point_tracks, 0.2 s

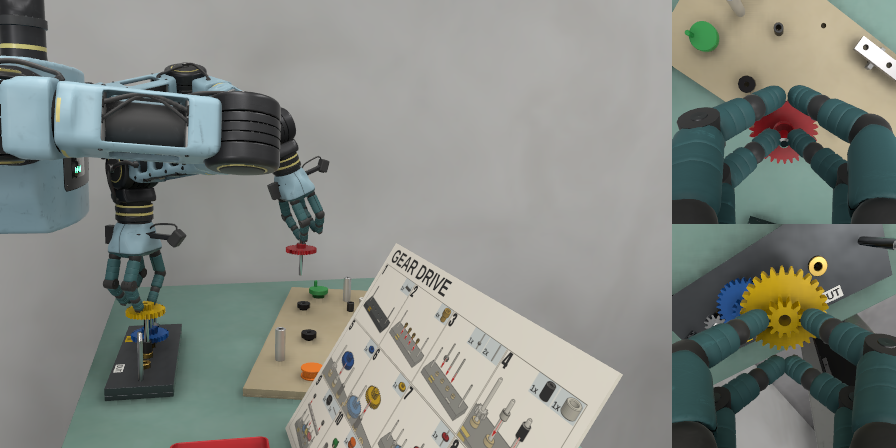R -337 127 954, -4 99 16, -27 15 -95, 20, tips 19 -18 130, 19 19 131, -19 7 127, -19 -6 127. L -57 14 1163, 29 89 35, 51 17 -84, 0, tips 19 10 130, 19 -7 129, -19 -10 131, -19 10 131. Base. Camera 424, 3 -98 -17
0: (133.8, 228.2, 0.934)
1: (142.1, 295.1, 0.973)
2: (127.6, 301.7, 0.934)
3: (0.019, -0.018, 0.130)
4: (0.019, 0.019, 0.131)
5: (-0.019, 0.007, 0.127)
6: (-0.019, -0.006, 0.127)
10: (288.7, 176.0, 1.120)
11: (309.6, 230.7, 1.154)
12: (304.9, 228.9, 1.171)
13: (0.019, 0.010, 0.130)
14: (0.019, -0.007, 0.129)
15: (-0.019, -0.010, 0.131)
16: (-0.019, 0.010, 0.131)
base: (0.000, 0.000, 0.000)

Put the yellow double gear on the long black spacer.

0: (135.5, 231.7, 0.938)
1: (140.3, 299.7, 0.968)
2: (131.0, 303.8, 0.943)
3: (0.019, -0.008, 0.127)
4: (0.019, 0.003, 0.125)
5: (-0.019, 0.002, 0.125)
6: (-0.019, -0.001, 0.125)
10: (288.8, 176.0, 1.121)
11: (309.6, 230.6, 1.155)
12: (305.0, 228.9, 1.171)
13: (0.019, 0.002, 0.127)
14: (0.019, 0.003, 0.124)
15: (-0.019, 0.006, 0.124)
16: (-0.019, -0.006, 0.124)
